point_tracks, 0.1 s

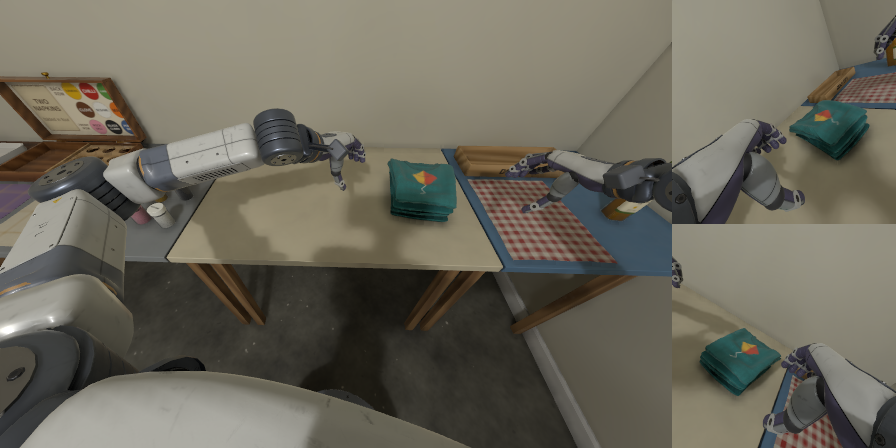R 406 -75 491, -24 37 90, -7 -93 36, 73, tips 15 2 124, 21 91 126, 4 91 125, -13 91 122, -27 91 109. L 38 -129 548, 35 48 80, -49 83 -27, 74, tips 15 -2 124, 21 -91 125, 4 -91 125, -13 -92 122, -27 -91 109. Base. Camera 512, 0 -67 -74
0: (588.9, 153.2, 0.383)
1: (528.2, 208.0, 0.474)
2: (512.6, 170.7, 0.508)
3: (0.015, 0.002, 0.124)
4: (0.021, 0.091, 0.126)
5: (0.004, 0.091, 0.125)
6: (-0.013, 0.091, 0.122)
7: (-0.027, 0.091, 0.109)
10: (332.7, 130.6, 0.451)
11: (341.1, 185.2, 0.535)
12: (359.4, 156.0, 0.561)
13: (0.015, -0.002, 0.124)
14: (0.021, -0.091, 0.125)
15: (0.004, -0.091, 0.125)
16: (-0.013, -0.092, 0.122)
17: (-0.027, -0.091, 0.109)
base: (0.000, 0.000, 0.000)

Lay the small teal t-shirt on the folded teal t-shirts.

0: (596.7, 148.8, 0.380)
1: (535.9, 206.4, 0.468)
2: (518.0, 169.0, 0.505)
3: (0.015, 0.003, 0.124)
5: (0.004, 0.092, 0.125)
7: (-0.028, 0.093, 0.107)
10: (325.8, 127.5, 0.452)
11: (334.1, 183.7, 0.533)
12: (353.7, 155.4, 0.561)
17: (-0.028, -0.093, 0.107)
